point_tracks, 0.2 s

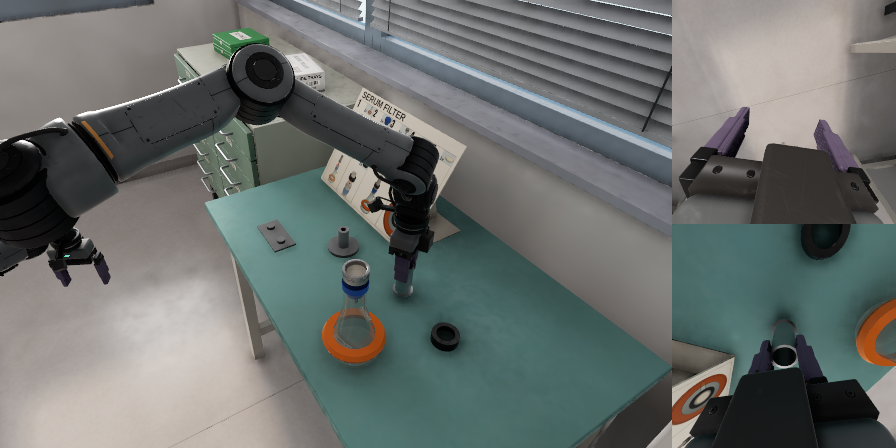R 150 98 939, 1 78 62, -49 54 -68, 35. L -675 149 1176, 1 78 62, 100 -5 5, 94. Base. Camera 1478, -1 -78 -62
0: (409.7, 225.2, 0.864)
1: (409.1, 260.9, 0.957)
2: (399.3, 276.5, 0.920)
10: (67.9, 244.5, 1.101)
11: (106.8, 276.8, 1.178)
12: (63.5, 279.2, 1.173)
base: (0.000, 0.000, 0.000)

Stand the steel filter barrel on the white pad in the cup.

0: (409.3, 214.8, 0.843)
1: (405.7, 257.1, 0.924)
2: (402.0, 262.9, 0.911)
10: (68.2, 244.4, 1.101)
11: (107.0, 276.7, 1.179)
12: (63.7, 279.1, 1.173)
